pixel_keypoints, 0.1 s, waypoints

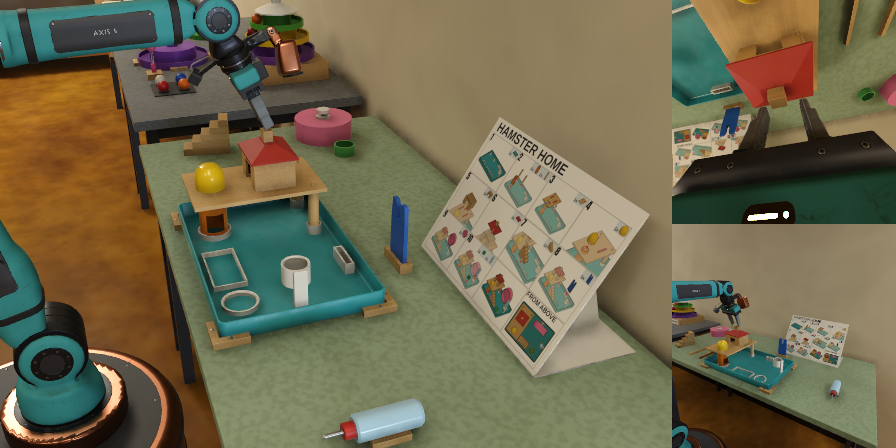R -145 -213 1408, 36 75 56, -33 -46 83, 43. Base. Camera 739, 0 -88 -48

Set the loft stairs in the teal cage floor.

R390238536418321534411306536 B499500500
